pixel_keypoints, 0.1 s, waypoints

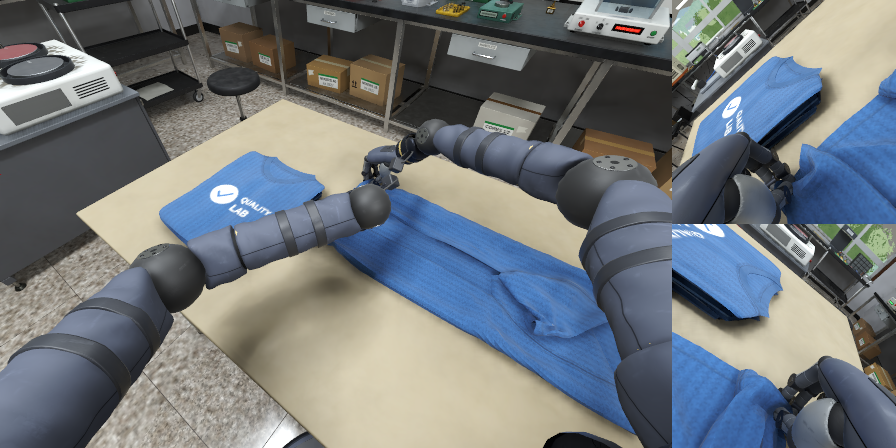R 103 -108 799, -6 62 78, -75 -55 37, 0, tips 18 51 119, 24 59 126, 4 55 125, -13 51 122, -28 52 109. L -27 26 680, -6 62 78, 75 55 -37, 0, tips 17 -52 118, 22 -63 127, 4 -56 125, -13 -51 122, -28 -53 109. Base. Head -7 49. Camera 546, 0 -66 -75

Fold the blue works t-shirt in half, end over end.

R546370473t503524484i495474488m500491495r500500500l500500500 L488446468490507472483500472t503478486i498529488m501511494r500500500l500500500 B500500500 E505500
